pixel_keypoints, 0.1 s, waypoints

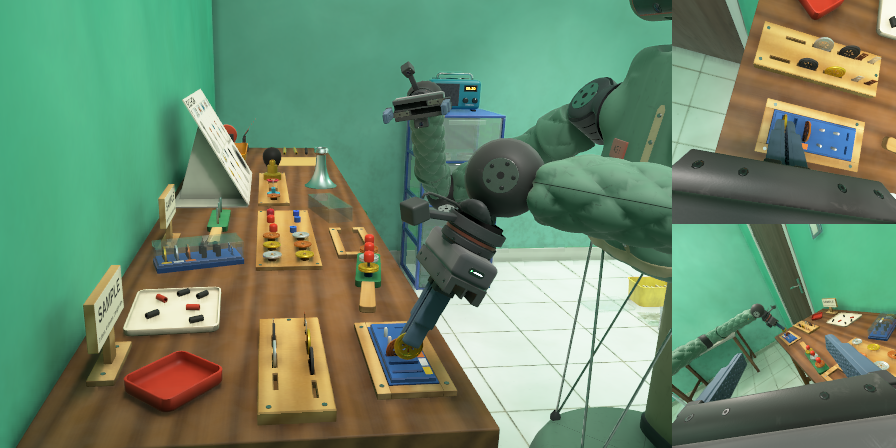R 163 -229 1270, -23 33 -92, -95 10 28, 110. L 91 129 721, -47 87 18, -14 -27 95, 2. Base. Camera 383, 2 -96 -27

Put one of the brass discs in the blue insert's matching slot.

R583321500608327500547341500 L629544503576669501579678507 B499500500
